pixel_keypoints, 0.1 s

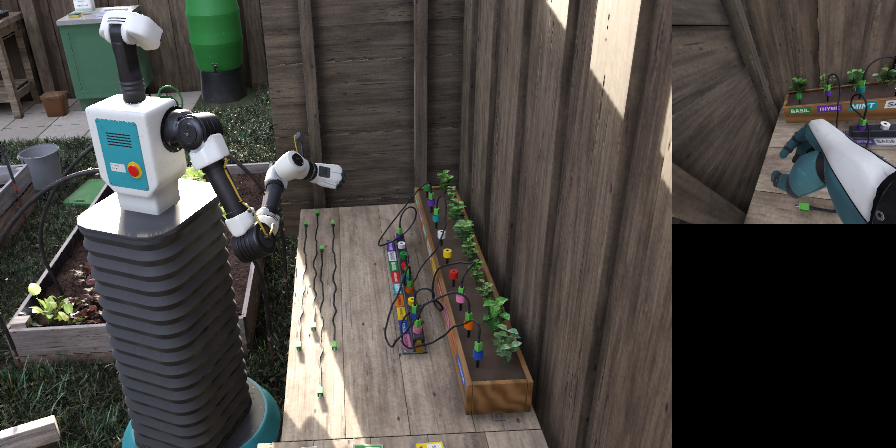R -5 -147 2215, 15 23 96, 99 0 -15, 11, tips 15 28 125, 15 65 125, 6 44 74, -10 40 66, -21 39 59. Base. Camera 1066, -6 -88 -47

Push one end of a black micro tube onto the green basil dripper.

R493428493494447492500447494t500499500i500500500m500500500r500500500l500501500 B500500500
